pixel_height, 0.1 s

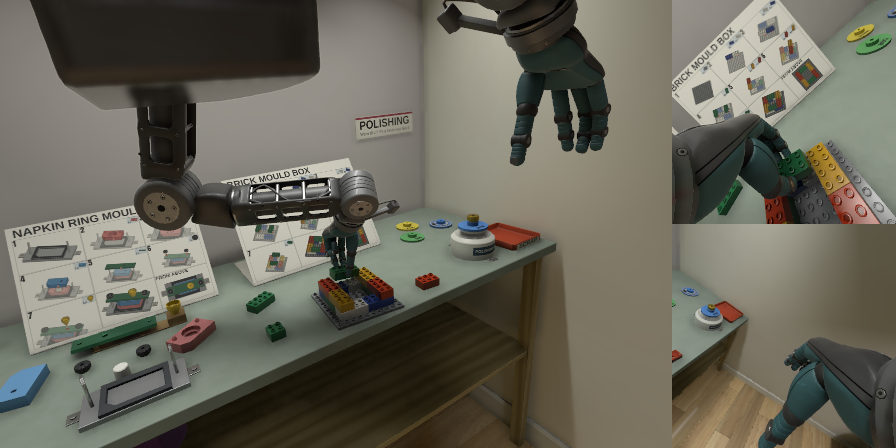R 261 76 452, 0 100 0, 87 0 50, 96, tips 15 -12 123, 21 106 124, 4 106 125, -13 107 122. L -15 360 756, -6 100 -3, 42 0 -91, 26, tips 15 -25 124, 23 -67 125, 6 -67 125, -10 -43 56. Base. Camera 430, -3 32 95, 100 9 0

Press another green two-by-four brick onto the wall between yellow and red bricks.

R546148354 L344267066500500500486t501482495i499509497m500507497r500500500 B500500500
